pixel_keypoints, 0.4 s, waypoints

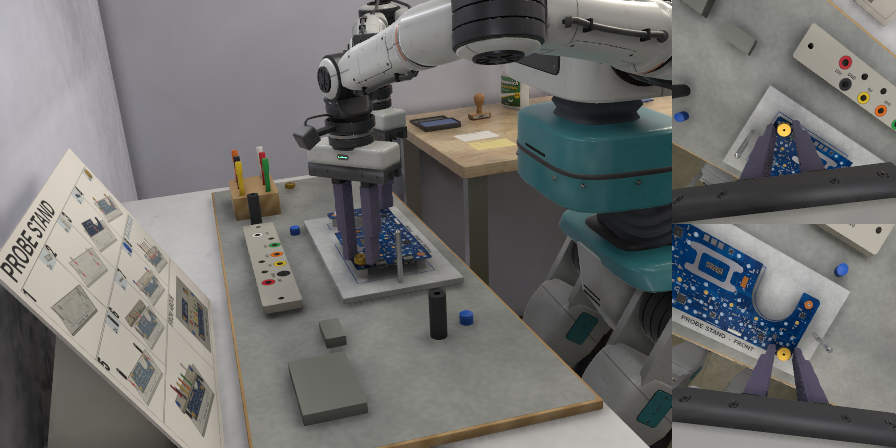R 79 -46 1236, 9 93 35, -51 -26 82, 29. L 37 42 1011, 9 93 35, -81 -14 57, 28. Base. Camera 461, -9 -93 -35

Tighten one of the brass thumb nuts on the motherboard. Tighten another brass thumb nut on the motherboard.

R538364500548460514537460486 L517425499517542485531539514 B500500500
